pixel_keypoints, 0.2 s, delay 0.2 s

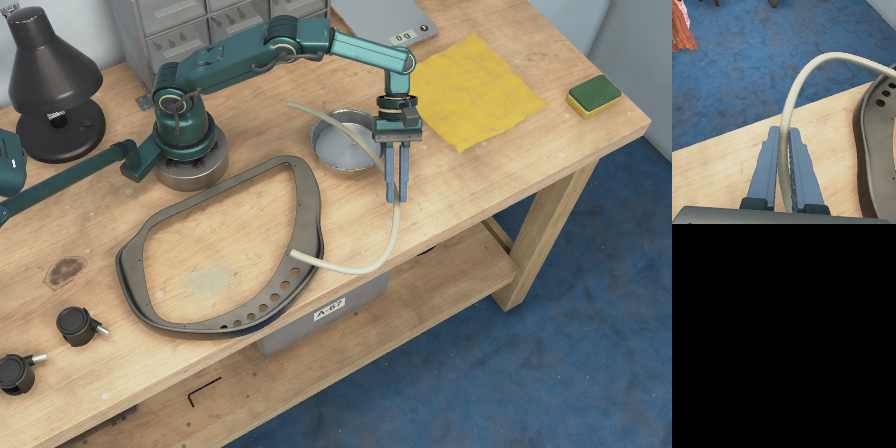R 106 -51 1340, 2 95 31, -100 5 -9, 10. Camera 1194, 4 -53 -84

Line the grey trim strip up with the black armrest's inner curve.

R535421459523523460512518463
